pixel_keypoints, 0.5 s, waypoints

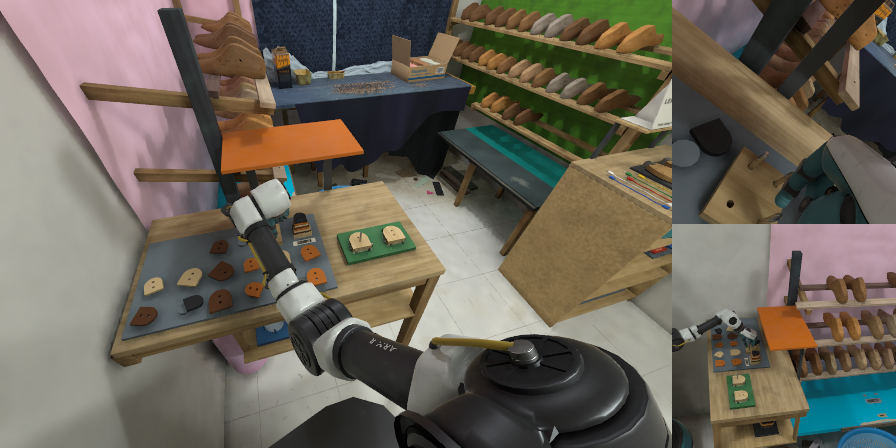R -186 17 799, 0 72 69, -28 -67 69, 8, tips 15 30 125, 15 63 125, 6 44 74, -10 40 66, -21 39 59. Base. Head -31 44. Camera 624, 0 -72 -69

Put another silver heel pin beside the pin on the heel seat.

R430460500438510504437503496t500510500i501492500m500500499r500500500l500500500 B500500500
